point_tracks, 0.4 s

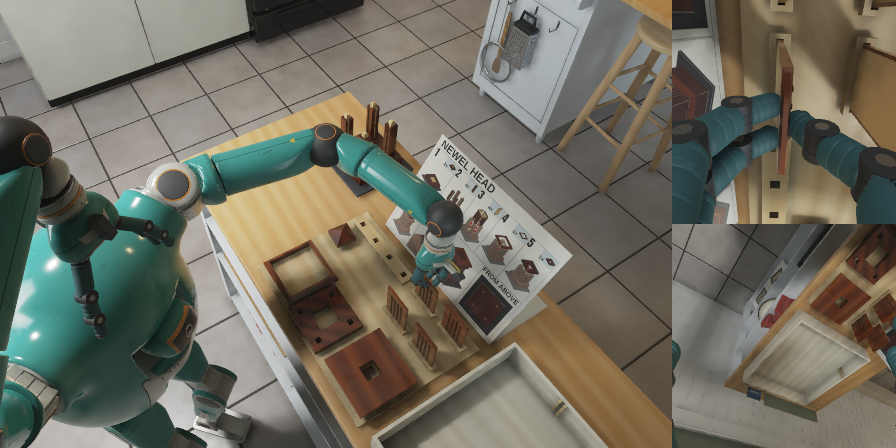R -276 75 729, 25 64 72, 34 -76 56, 126, tips 0 -75 146, 12 74 147, -12 74 147. L 212 130 1236, 0 60 80, -86 42 -30, 1, tips 0 9 146, 12 -9 147, -12 -9 147. Base. Camera 1194, 0 -60 -80
0: (77.5, 221.1, 0.642)
1: (98.9, 325.3, 0.688)
2: (158.8, 236.9, 0.769)
3: (0.000, -0.075, 0.146)
4: (0.012, 0.074, 0.147)
5: (-0.012, 0.074, 0.147)
10: (435.0, 250.6, 1.139)
11: (423.7, 281.7, 1.232)
12: (431.0, 277.6, 1.239)
13: (0.000, 0.009, 0.146)
14: (0.012, -0.009, 0.147)
15: (-0.012, -0.009, 0.147)
base: (0.000, 0.000, 0.000)

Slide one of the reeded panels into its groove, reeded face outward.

0: (77.3, 221.1, 0.642)
1: (98.8, 325.2, 0.688)
2: (158.7, 236.8, 0.769)
10: (435.5, 248.9, 1.134)
11: (424.2, 280.2, 1.227)
12: (431.4, 276.2, 1.233)
13: (0.000, -0.016, 0.131)
14: (0.012, 0.012, 0.137)
15: (-0.012, 0.010, 0.137)
